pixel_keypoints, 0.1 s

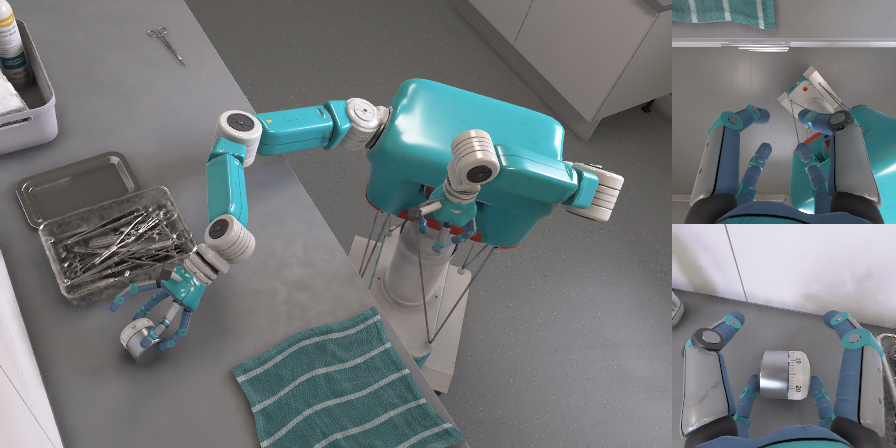R -335 179 1131, -69 71 -11, -37 -23 90, 100, tips 0 -61 124, 61 0 124, 0 52 124, -49 0 125. L 195 18 1223, -13 59 80, -95 -30 6, 46, tips 0 30 123, 30 0 123, 0 -30 123, -30 0 123. Camera 2030, 13 -59 -80

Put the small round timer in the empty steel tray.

R368564505325657518319623505t500500500i500500500m500492500r509500500 L620453500584504500620521500t500500500i500500500m500500500r500500500
